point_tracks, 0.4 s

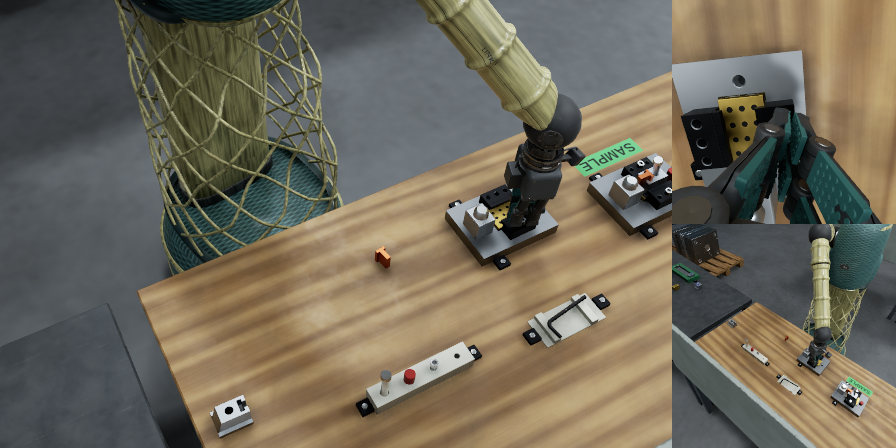R 332 -15 1343, 0 61 79, 9 79 -61, 3. Base. Camera 1123, 0 -61 -79
0: (536.4, 169.0, 1.248)
1: (521.0, 209.4, 1.350)
2: (524.1, 219.4, 1.336)
base: (0.000, 0.000, 0.000)

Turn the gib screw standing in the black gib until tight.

0: (535.5, 168.8, 1.250)
1: (517.9, 205.8, 1.357)
2: (525.5, 222.6, 1.333)
